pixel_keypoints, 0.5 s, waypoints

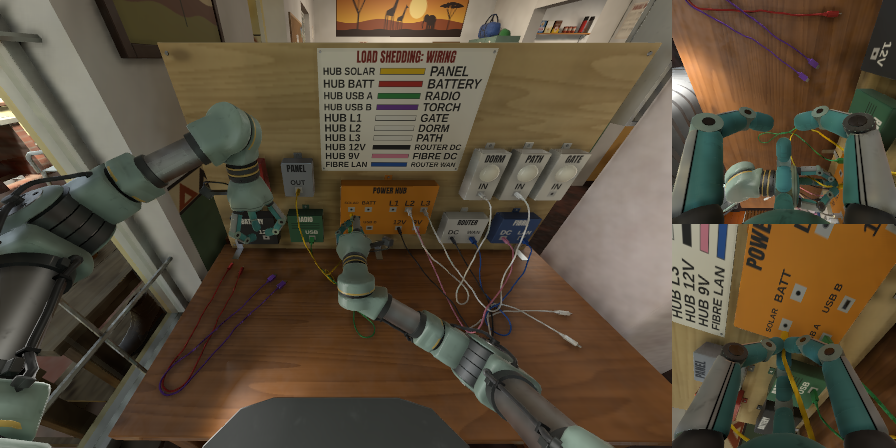R 49 -5 672, 2 -62 78, -18 77 62, 1, tips 0 -9 145, 7 4 145, -7 4 144. L -183 26 539, 0 81 59, -50 -51 70, 26, tips 0 21 133, 18 -11 132, -18 -11 132. Base. Head 0 36. Camera 608, 0 -81 -59

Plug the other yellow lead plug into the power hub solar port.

R516533522515489522515493514t500513493i483490488m515491490 L412448500t500500500i500500500m500499500
